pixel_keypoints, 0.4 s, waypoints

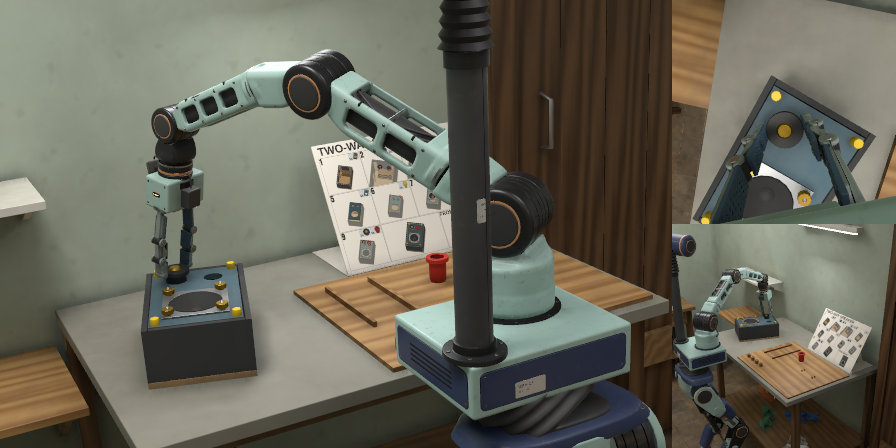R -310 71 1942, -8 91 42, 60 -29 75, 53. Base. Camera 796, -7 -95 -31

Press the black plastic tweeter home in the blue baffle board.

R339471501328564503350550498 B500500500
